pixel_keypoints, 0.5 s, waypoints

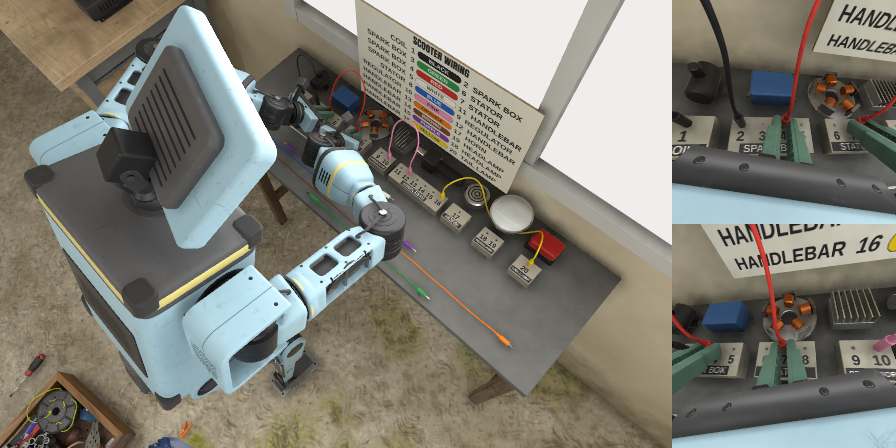R 57 -254 1363, 49 -35 80, 83 47 -31, 10. L -23 -324 1403, 69 -17 70, 56 74 -37, 10. Base. Camera 1189, -10 -41 -91

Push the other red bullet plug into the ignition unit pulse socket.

R498377499516362498522367501 L461333500493337502489330499 B500500500
